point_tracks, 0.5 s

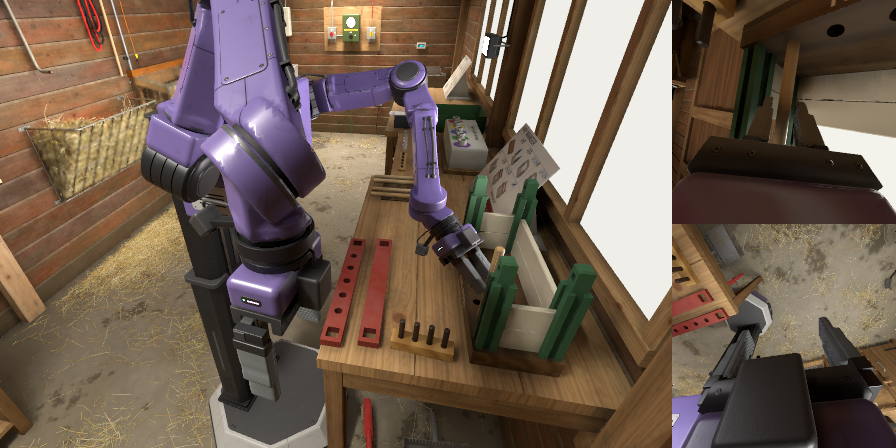R -51 130 380, 2 85 53, -34 50 -80, 94. L 312 123 735, 52 82 -25, 79 -34 52, 32. Base. Camera 638, -2 -85 -53
0: (276.5, 254.1, 0.317)
1: (309.1, 306.7, 0.426)
2: (261.6, 389.6, 0.335)
10: (449.9, 234.4, 0.764)
11: (491.3, 276.7, 0.748)
12: (477.3, 287.3, 0.721)
base: (0.000, 0.000, 0.000)

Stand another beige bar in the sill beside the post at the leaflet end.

0: (276.6, 253.7, 0.317)
1: (309.1, 306.4, 0.426)
2: (261.7, 389.2, 0.335)
10: (437.5, 214.3, 0.773)
11: (478.2, 255.7, 0.756)
12: (463.9, 265.4, 0.730)
